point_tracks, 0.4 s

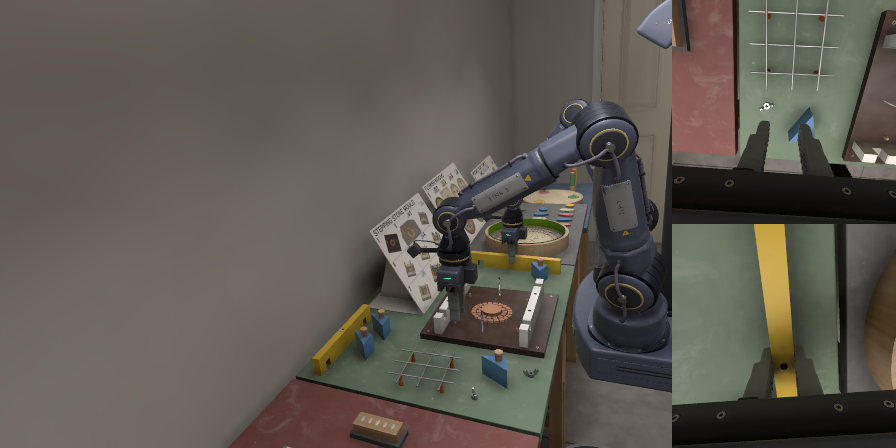R 613 118 1684, 13 94 30, 53 -33 78, 20. L 270 194 1083, 13 94 31, 47 -33 82, 29. Base. Camera 1564, -13 -94 -30
0: (511.5, 224.5, 1.648)
1: (510.8, 259.5, 1.669)
2: (513.7, 255.1, 1.700)
10: (453.3, 260.5, 1.046)
11: (459.3, 305.0, 1.103)
12: (453.3, 315.5, 1.063)
base: (0.000, 0.000, 0.000)

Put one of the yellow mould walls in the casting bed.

0: (510.9, 208.2, 1.627)
1: (510.9, 242.7, 1.656)
2: (512.4, 240.6, 1.672)
10: (453.3, 260.6, 1.046)
11: (459.3, 305.0, 1.103)
12: (453.3, 315.6, 1.063)
